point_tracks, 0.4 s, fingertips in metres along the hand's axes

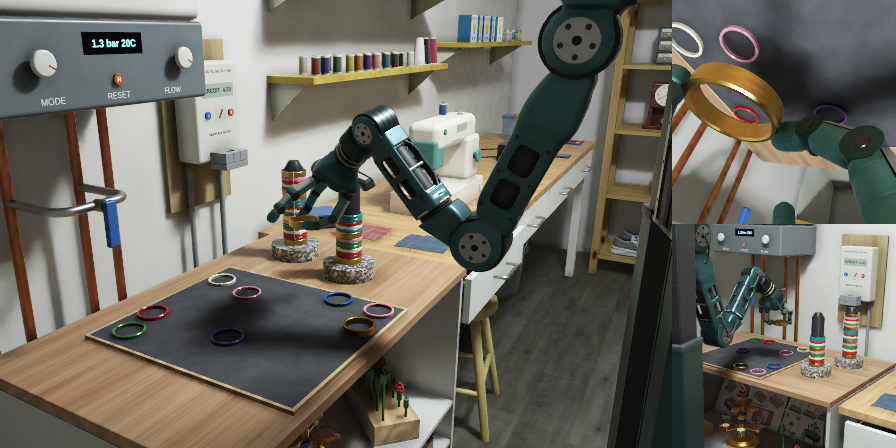R -57 3 1162, -50 84 22, 14 33 -93, 87, tips 0 -71 152, 0 0 145, -73 42 153. Base. Camera 523, 0 -96 -30
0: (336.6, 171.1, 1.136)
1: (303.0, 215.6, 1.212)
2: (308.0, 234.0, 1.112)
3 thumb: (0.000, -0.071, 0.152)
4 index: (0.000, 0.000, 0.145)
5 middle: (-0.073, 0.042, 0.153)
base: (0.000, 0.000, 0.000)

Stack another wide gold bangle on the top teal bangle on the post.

0: (358.5, 135.7, 1.179)
1: (325.3, 181.6, 1.250)
2: (330.8, 194.3, 1.163)
3 thumb: (0.000, -0.054, 0.154)
4 index: (-0.008, -0.005, 0.139)
